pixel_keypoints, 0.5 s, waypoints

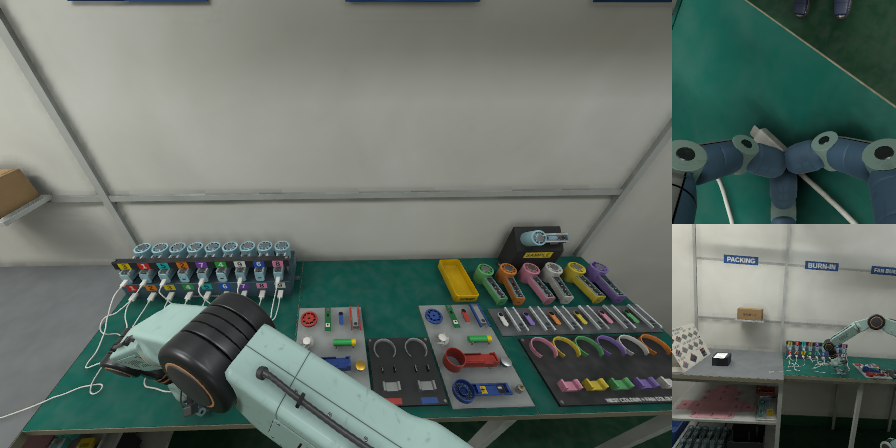R -274 420 654, 52 66 55, -85 46 25, 1, tips 0 -7 131, 9 4 132, -8 4 132. Base. Camera 731, 0 -81 -59

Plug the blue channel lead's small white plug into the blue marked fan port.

R340717475384742479379743476t500506497i491496493m509495493 B500500500
